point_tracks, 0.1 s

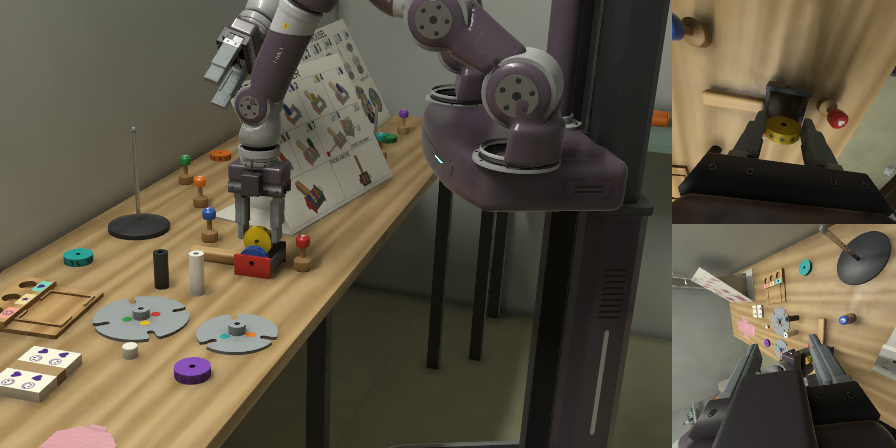R -206 -236 1583, -43 83 -35, 4 40 92, 68. L -129 14 1547, -2 94 34, 96 11 -25, 49. Base. Camera 643, 2 -93 -36
0: (248.9, 35.4, 1.625)
1: (212.8, 73.8, 1.543)
2: (220.8, 101.0, 1.624)
10: (258.5, 163.3, 1.505)
11: (278.4, 233.3, 1.538)
12: (240.2, 228.7, 1.555)
base: (0.000, 0.000, 0.000)

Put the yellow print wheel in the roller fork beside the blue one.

0: (245.9, 32.9, 1.621)
1: (208.8, 74.0, 1.544)
2: (224.7, 101.5, 1.622)
10: (258.1, 174.1, 1.509)
11: (276.6, 243.6, 1.543)
12: (240.7, 239.0, 1.559)
